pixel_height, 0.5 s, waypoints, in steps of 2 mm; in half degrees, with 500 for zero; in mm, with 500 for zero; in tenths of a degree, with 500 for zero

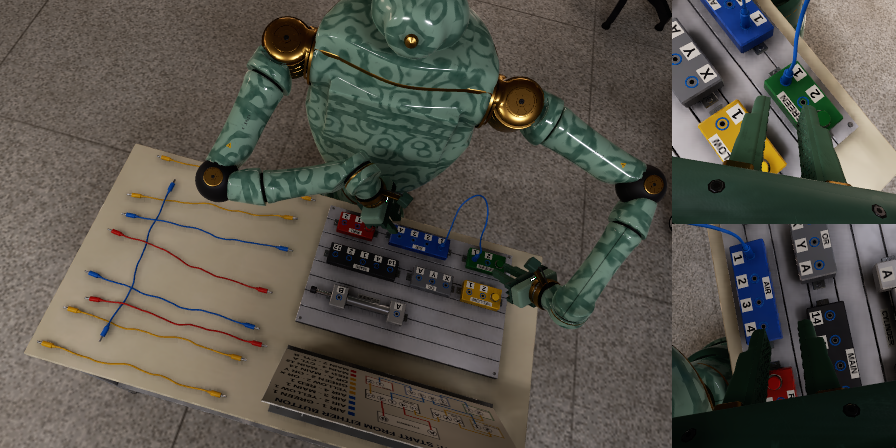R 233 1073 506, 52 84 -13, -26 0 -97, 23. L 509 1129 413, -33 72 61, 89 1 46, 23. Base. Camera 2083, 8 90 42, 100 -9 0

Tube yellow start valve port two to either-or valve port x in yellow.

R341221506501504503500 L483259519501500500500 B500500500
